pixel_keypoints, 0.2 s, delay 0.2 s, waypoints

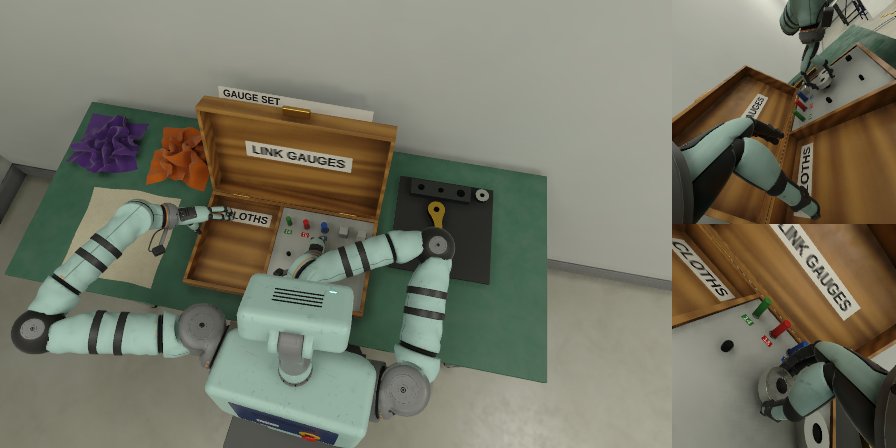R -55 90 1076, 2 39 92, 19 -91 38, 41, tips 12 12 105, 18 66 105, 3 65 105. L -325 0 1051, 24 26 93, -90 43 11, 81, tips 13 10 103, 18 -89 104, 3 -90 105. Base. Camera 1107, 0 -36 -93

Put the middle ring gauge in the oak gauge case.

R476527508478560509481537504t502527493i499482496m501489497 L352479500363511500395487500i500500500 B500499500
